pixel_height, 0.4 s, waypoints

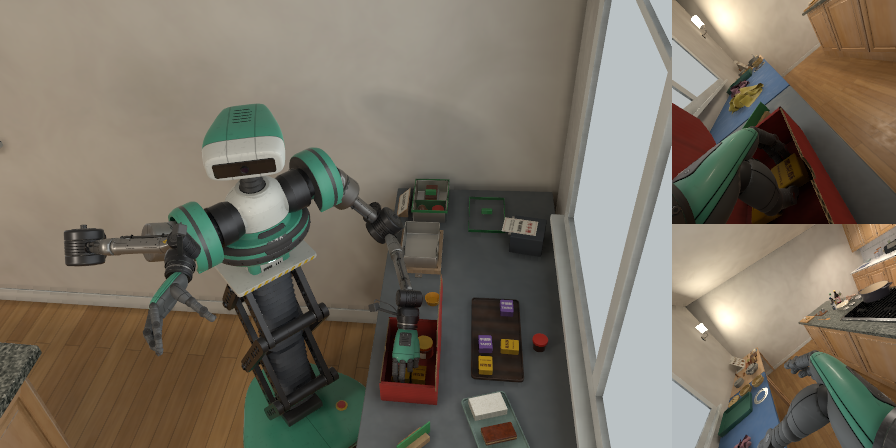R -401 979 878, 56 31 -76, -80 -4 -60, 96, tips 15 -12 123, 21 106 124, 4 106 125, -13 107 122, -28 104 102. L 38 1578 1196, -3 99 -14, 18 14 97, 36, tips 14 -21 124, 24 -72 126, 6 -72 125, -10 -43 56, -22 -42 51. Base. Camera 1607, -6 64 77, 100 10 0

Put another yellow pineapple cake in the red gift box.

R184329627 L400372025500500500507t500503500i500496500m500497500r500500500l501501501 B500500500
